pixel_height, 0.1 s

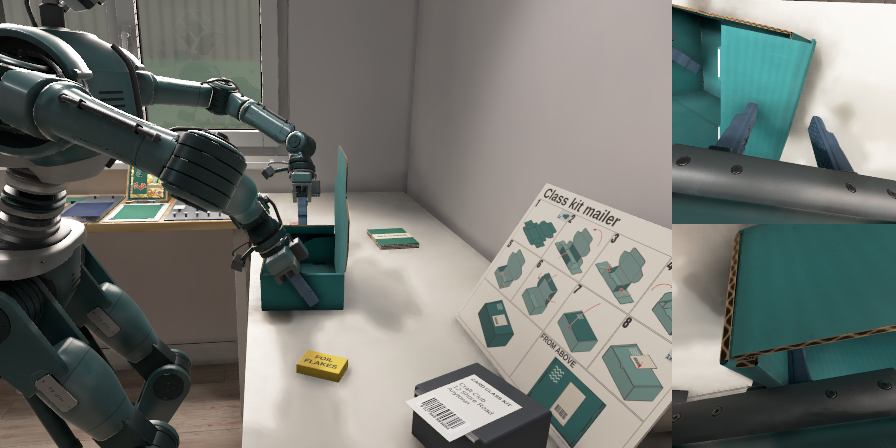R -40 414 879, 55 83 3, -7 1 100, 9. L -73 350 1140, 6 88 -47, -5 47 88, 60. Base. Camera 441, 1 29 96, 100 -2 0

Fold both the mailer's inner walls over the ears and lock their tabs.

R310296026499500499495 L302230085501496494480
